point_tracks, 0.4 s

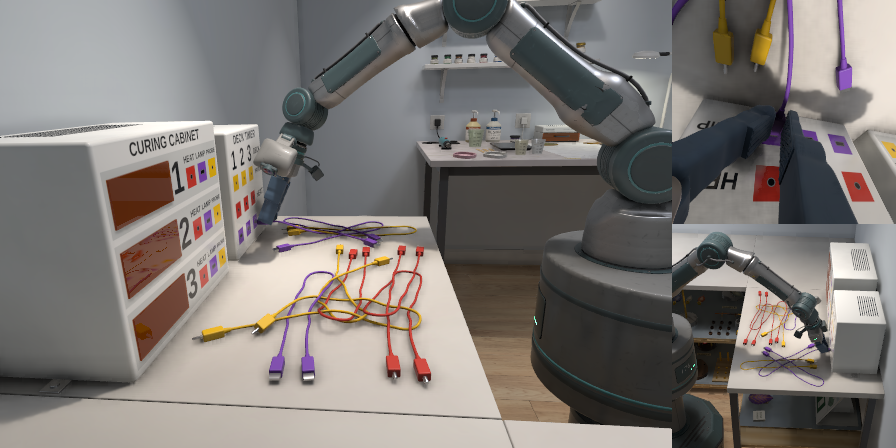R -153 -14 935, -36 92 14, -5 13 -99, 11. Base. Camera 314, -3 -95 -30
0: (284.2, 165.4, 0.919)
1: (267.3, 215.7, 0.951)
2: (264.2, 217.3, 0.920)
base: (0.000, 0.000, 0.000)

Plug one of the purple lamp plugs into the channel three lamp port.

0: (281.3, 165.2, 0.920)
1: (263.6, 215.6, 0.946)
2: (261.6, 216.7, 0.926)
